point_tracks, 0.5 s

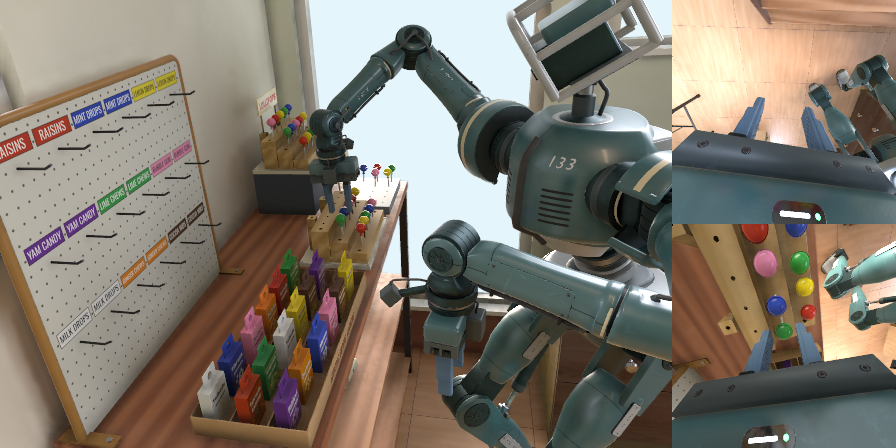R 11 -41 1325, 16 90 41, 96 -4 -29, 33. L 169 218 803, 9 89 44, 42 -43 80, 53. Base. Camera 686, -9 -89 -44
0: (331.5, 159.3, 1.276)
1: (329.0, 206.6, 1.333)
2: (350.0, 205.6, 1.318)
10: (450.3, 303.5, 0.750)
11: (456.1, 355.7, 0.832)
12: (443.5, 387.9, 0.774)
base: (0.000, 0.000, 0.000)

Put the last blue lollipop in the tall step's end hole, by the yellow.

0: (338.2, 137.0, 1.354)
1: (334.9, 182.5, 1.412)
2: (354.9, 181.4, 1.397)
10: (450.2, 303.4, 0.751)
11: (456.1, 355.6, 0.832)
12: (443.4, 387.7, 0.774)
